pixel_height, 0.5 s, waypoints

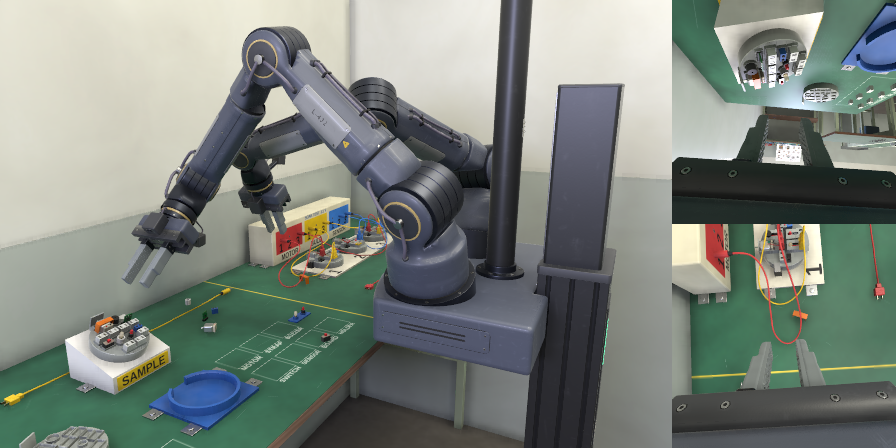R -150 322 1258, 22 89 40, 88 0 -48, 26. L -354 316 887, -36 64 -68, 88 0 -47, 34. Base. Camera 483, 0 24 97, 100 1 0

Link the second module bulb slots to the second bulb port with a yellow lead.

R275227160 L137277167500500500500 B512580499
